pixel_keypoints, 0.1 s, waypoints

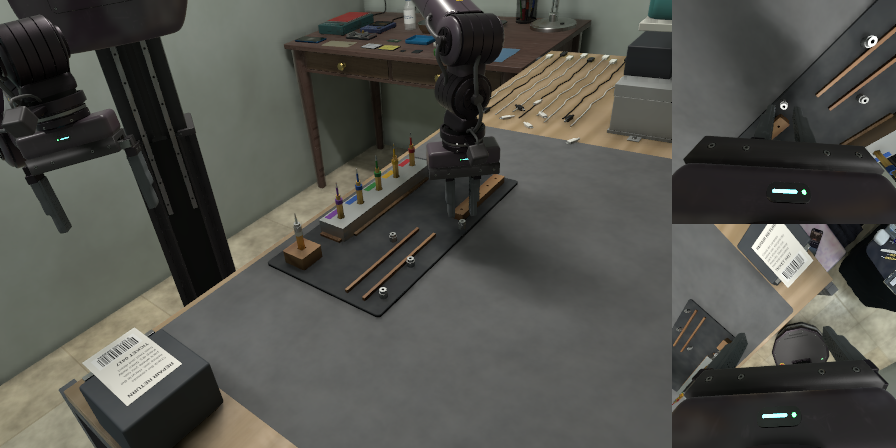R -303 -18 695, 24 88 42, -96 27 -1, 110. L 217 -27 907, 13 83 54, -99 9 10, 25. Base. Camera 539, -13 -83 -54

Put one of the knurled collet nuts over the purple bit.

R230348499319458501223497499 L625381500612478500638473500 B500500500
